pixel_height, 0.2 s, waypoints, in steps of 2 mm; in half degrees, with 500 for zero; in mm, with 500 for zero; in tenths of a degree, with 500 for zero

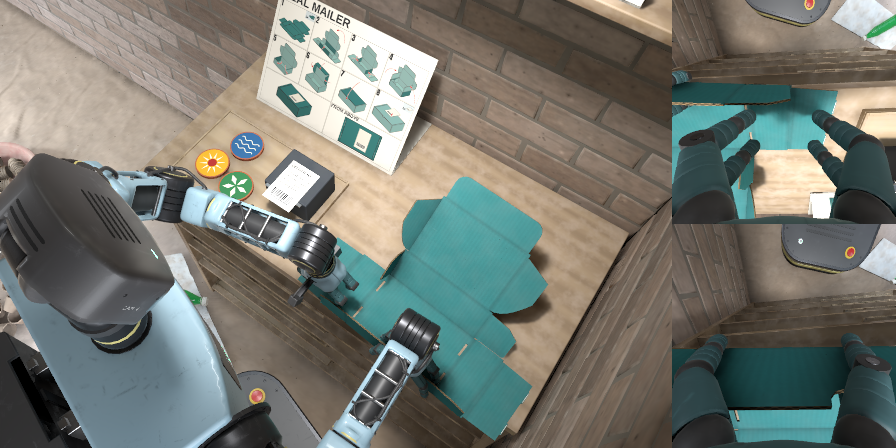R 127 1176 301, 1 100 2, -75 0 66, 112, tips 19 -65 131, 19 66 131, -19 66 131, -19 -66 131. L -23 1102 453, 12 98 13, -77 1 64, 56, tips 19 36 131, 19 -36 131, -19 -35 131, -19 35 131. Base. Camera 1989, -1 88 47, 100 1 0

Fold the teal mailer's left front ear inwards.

R402365403498499501500t500499500i500499500m500494502r500508503 L303298440508499495501t500500500i500500500r500500500 B500500500
